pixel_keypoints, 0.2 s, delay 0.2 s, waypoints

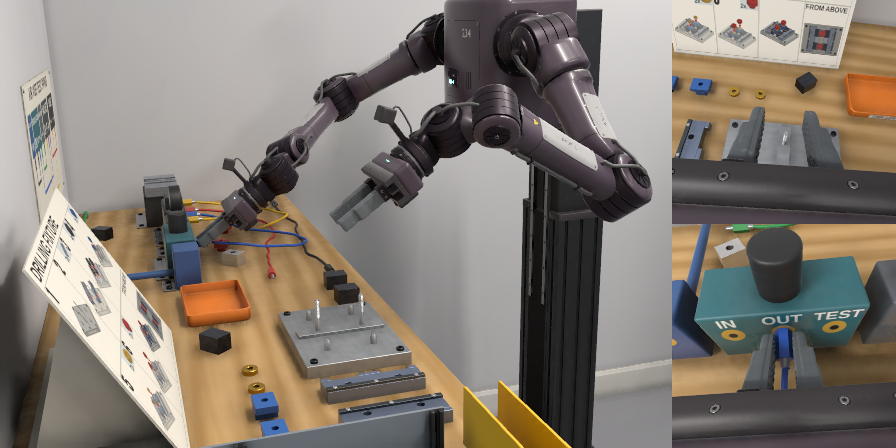R -278 32 1635, -76 65 -3, -25 -25 93, 15. L 11 -9 1174, -76 64 -5, -27 -25 93, 34. Base. Camera 1358, -4 -96 -26

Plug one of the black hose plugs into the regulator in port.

R414463499372524496370514503 L567413500502482500512494500 B500500500
